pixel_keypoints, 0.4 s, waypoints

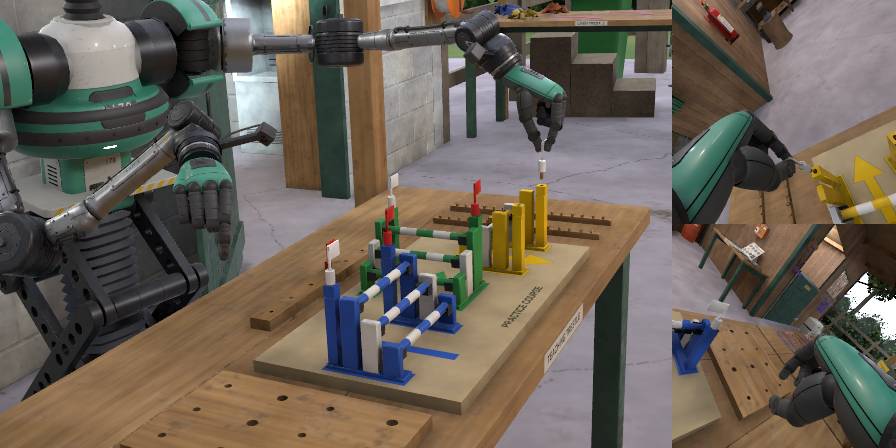R -148 31 1186, 14 98 -13, 16 -15 -98, 12, tips 15 28 124, 15 66 125, 6 43 74, -10 40 66, -21 39 60. L 352 -136 1516, 11 96 26, -91 0 41, 0, tips 15 -41 124, 16 -53 125, 6 -45 63, -10 -42 56, -22 -42 51. Base. Camera 1345, -6 -95 -30

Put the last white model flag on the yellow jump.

R377403500388536498389531502t500500500i500500500m500500500r500500500l500500500 L698281502697387501709386500t501492497i501508497m500500500r500501501l500500500 B500500500
